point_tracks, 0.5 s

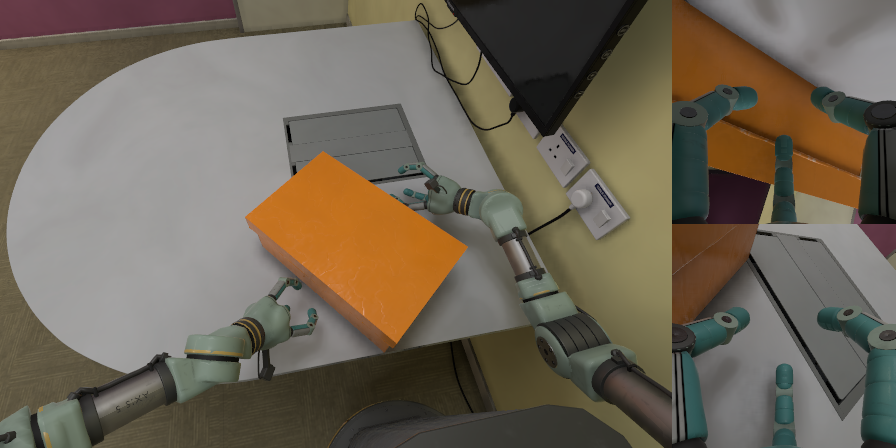R 168 -94 850, -74 -27 61, 59 -69 42, 66, tips 0 -41 146, 35 20 146, -35 21 146. L -81 165 693, 40 -12 91, -77 49 41, 53, tips 0 34 147, 30 -17 146, -30 -17 147. Camera 761, 0 -51 -86
0: (445.5, 196.4, 0.776)
1: (392.2, 197.1, 0.832)
2: (409.4, 175.6, 0.868)
3: (0.000, -0.041, 0.146)
4: (0.035, 0.020, 0.146)
5: (-0.035, 0.021, 0.146)
10: (261.1, 325.4, 0.584)
11: (283.6, 309.2, 0.708)
12: (309.0, 295.4, 0.678)
13: (0.000, 0.034, 0.147)
14: (0.030, -0.017, 0.146)
15: (-0.030, -0.017, 0.147)

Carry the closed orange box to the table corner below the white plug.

0: (437.3, 206.5, 0.787)
1: (385.3, 206.0, 0.845)
2: (403.5, 185.3, 0.882)
3: (0.000, -0.042, 0.147)
4: (0.036, 0.020, 0.146)
10: (289.2, 340.1, 0.605)
11: (291.6, 307.4, 0.727)
12: (318.7, 294.2, 0.703)
13: (0.000, 0.035, 0.147)
14: (0.030, -0.017, 0.147)
